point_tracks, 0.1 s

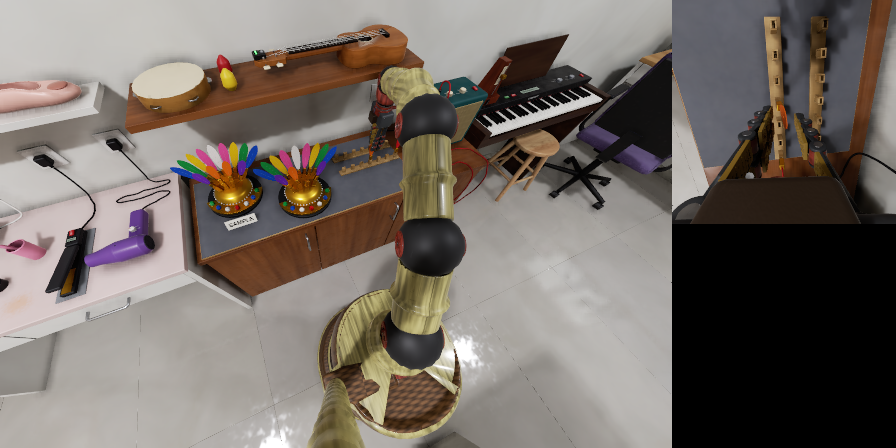R 167 -358 988, -5 41 91, -38 -85 36, 30. Base. Camera 809, 0 -51 -86
0: (379.0, 119.3, 0.879)
1: (375.4, 146.0, 0.979)
2: (370.4, 137.9, 0.997)
base: (0.000, 0.000, 0.000)

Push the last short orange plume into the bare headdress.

0: (378.7, 120.0, 0.881)
1: (375.1, 146.5, 0.982)
2: (370.2, 138.4, 1.000)
